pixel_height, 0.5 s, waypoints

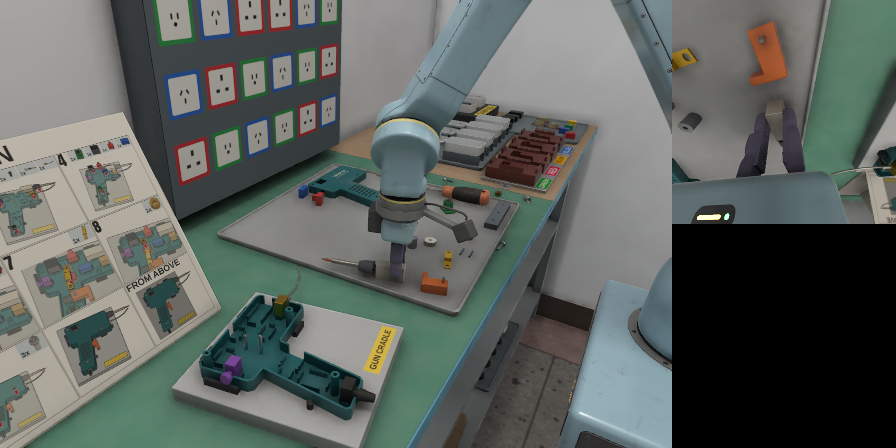R 94 381 598, 1 100 0, -30 0 -96, 16. Base. Camera 414, 1 46 89, 100 -1 0

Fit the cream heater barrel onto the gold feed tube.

R378228105500535500493
